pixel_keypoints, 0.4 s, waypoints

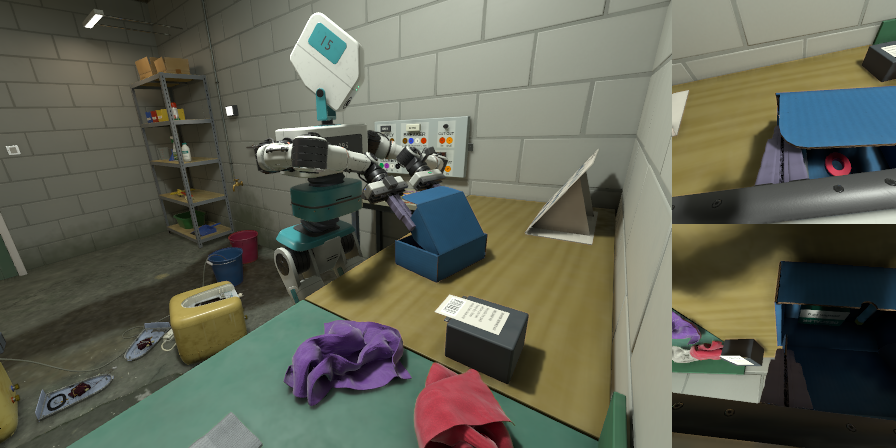R 221 3 872, 47 77 -44, 85 -26 45, 2. L 389 -45 980, 51 76 -41, -78 20 -60, 2. Base. Camera 437, -6 -94 -32

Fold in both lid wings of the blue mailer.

R552455499573502502576500498 L594439499614480495620477505 B500500500
